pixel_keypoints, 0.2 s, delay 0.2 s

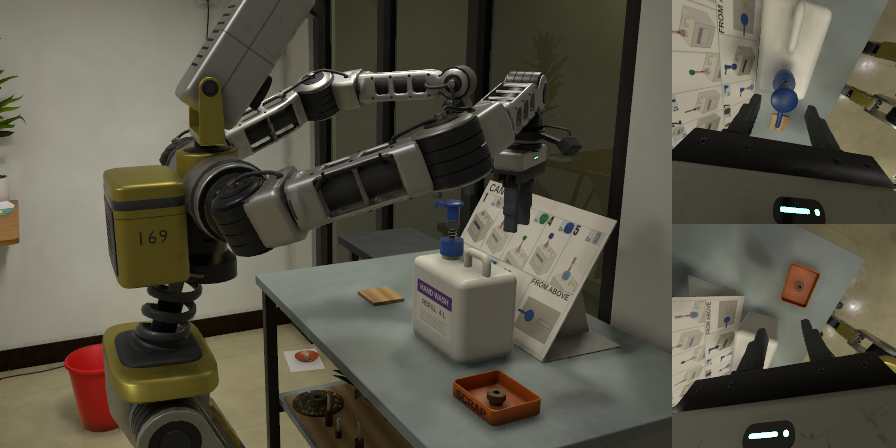R 296 -5 1188, 1 97 26, -56 22 -80, 47. L 231 -67 1428, 1 97 26, -93 10 -36, 62. Base. Camera 612, -1 -97 -26

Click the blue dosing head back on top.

R683385500686487500671501500 L592334538573425538607419537 B500500500
